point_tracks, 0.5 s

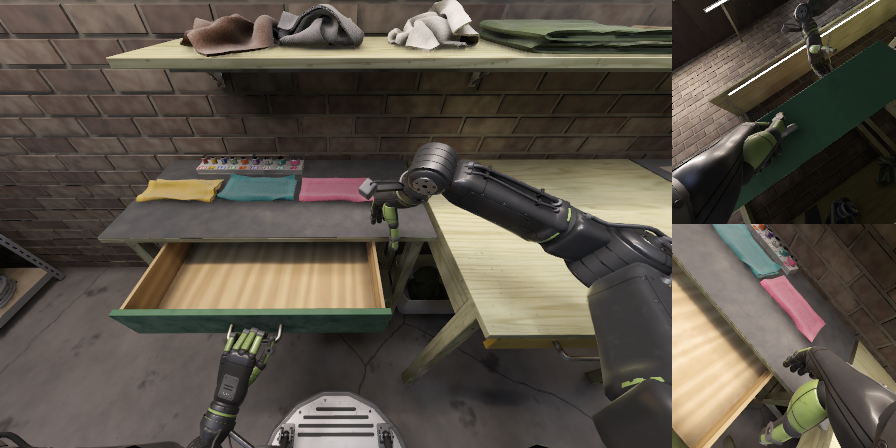R 119 18 551, 4 82 58, -26 -55 80, 92, tips 15 -7 124, 21 100 125, 4 100 125, -12 101 121, -27 99 105. L -180 292 565, 20 -26 94, -12 95 29, 0, tips 54 -100 78, 23 -67 96, 5 -55 86, -12 -53 85, -31 -61 85. Base. Head 0 45. Camera 1279, 0 -71 -71
0: (388.1, 185.7, 0.482)
1: (394.1, 244.4, 0.507)
2: (374.2, 218.1, 0.596)
3: (0.015, -0.007, 0.124)
4: (0.021, 0.100, 0.125)
5: (0.004, 0.100, 0.125)
6: (-0.012, 0.101, 0.121)
7: (-0.027, 0.099, 0.105)
10: (233.6, 383.0, 0.452)
11: (263.4, 341.8, 0.568)
12: (263.6, 335.5, 0.562)
13: (0.054, -0.100, 0.078)
14: (0.023, -0.067, 0.096)
15: (0.005, -0.055, 0.086)
16: (-0.012, -0.053, 0.085)
17: (-0.031, -0.061, 0.085)
base: (0.000, 0.000, 0.000)
head: (-0.001, 0.786)

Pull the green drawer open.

0: (388.1, 185.7, 0.482)
1: (394.1, 244.4, 0.506)
2: (374.3, 218.2, 0.595)
7: (-0.028, 0.100, 0.105)
10: (230.2, 394.5, 0.439)
11: (261.3, 349.5, 0.555)
12: (261.5, 343.2, 0.550)
14: (0.023, -0.065, 0.095)
16: (-0.012, -0.054, 0.085)
17: (-0.030, -0.060, 0.085)
head: (-0.003, 0.785)
